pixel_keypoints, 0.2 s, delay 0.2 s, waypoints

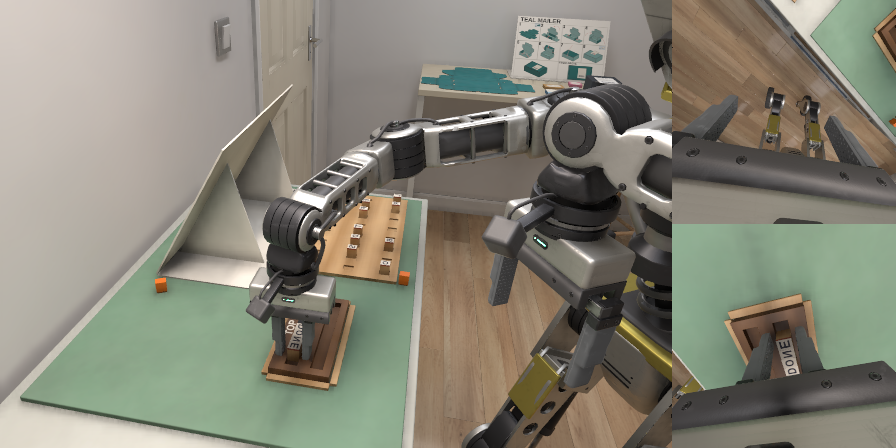R -62 182 747, -3 87 50, -98 -12 15, 29. L 198 105 502, -3 87 49, -33 -48 82, 110. Base. Camera 570, 3 -87 -49

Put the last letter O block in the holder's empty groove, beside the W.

R458566491475670492443662491 L730499498 B500500500
